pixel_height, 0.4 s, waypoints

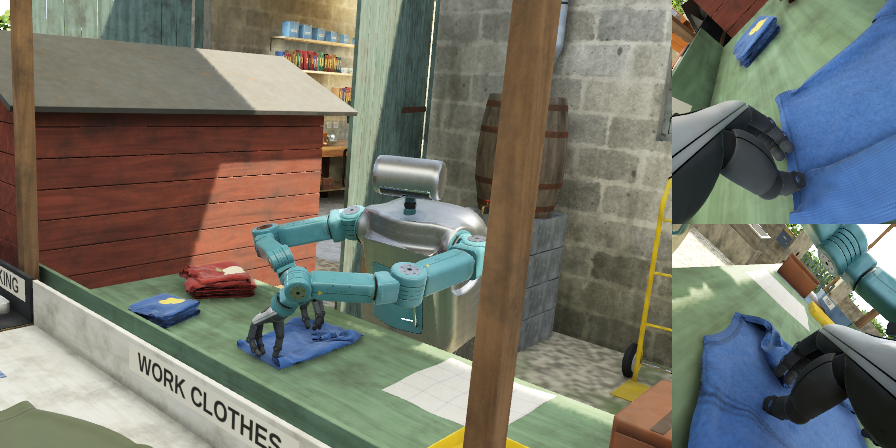R -24 690 1863, 16 97 -19, 63 -25 -74, 27, tips 15 26 124, 21 68 125, 4 68 125. L -131 693 1653, 7 100 -4, 86 -8 -50, 27, tips 15 -26 125, 21 -68 125, 4 -68 125. Base. Camera 718, 1 20 98, 100 -6 0

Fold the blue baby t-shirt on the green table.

R310302087507503506503t500498500i500501500m500502500 L265330076508496514503t500502500i500498500m500498500 B500500500
